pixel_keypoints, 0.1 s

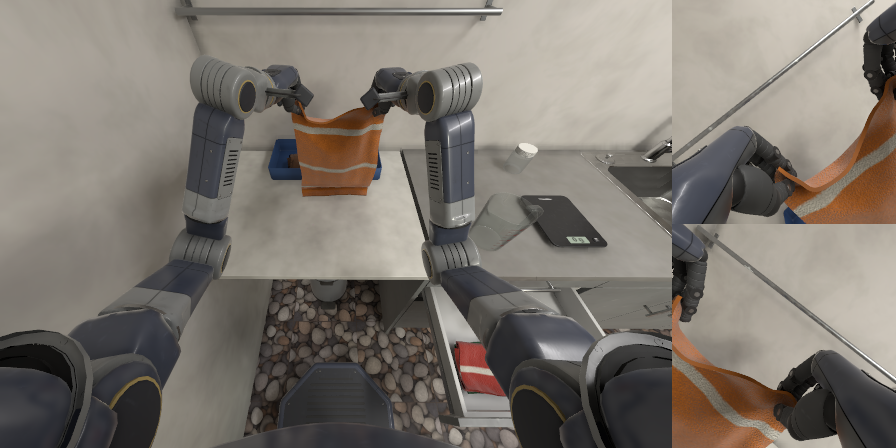R 95 -273 538, -15 13 98, -19 -98 10, 0, tips 14 44 123, 21 57 126, 4 56 124, -13 51 121, -27 53 109. L -91 -275 534, 14 13 98, -20 97 -10, 0, tips 15 -44 123, 22 -55 126, 3 -51 125, -12 -47 122, -27 -49 109. Base. Head 0 52. Camera 884, 0 -61 -79

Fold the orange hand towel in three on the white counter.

R557294508539355505537344506t504526487i498483493m501494497r500500500l500500500 L442290509460353506462341507t503475487i497520492m502508496r500499500l500500500 B500500500
